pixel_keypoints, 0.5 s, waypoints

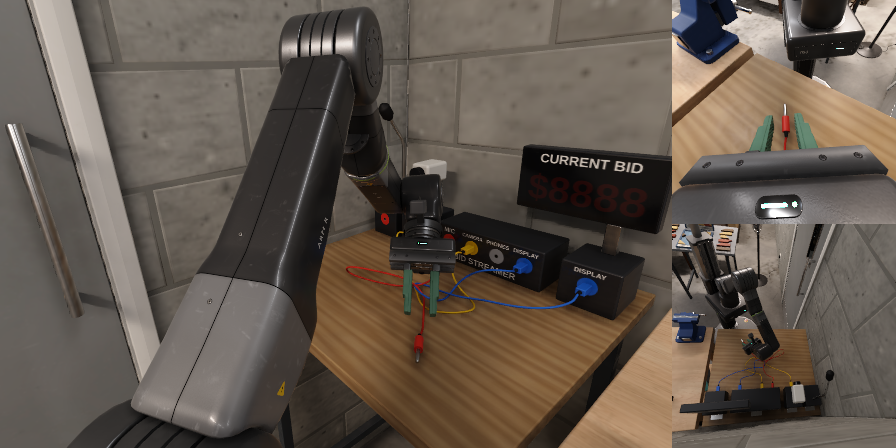R 140 139 627, -14 87 -47, -97 -3 23, 30. Base. Camera 420, -5 -94 -35

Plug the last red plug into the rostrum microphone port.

R586556496598658494568653496
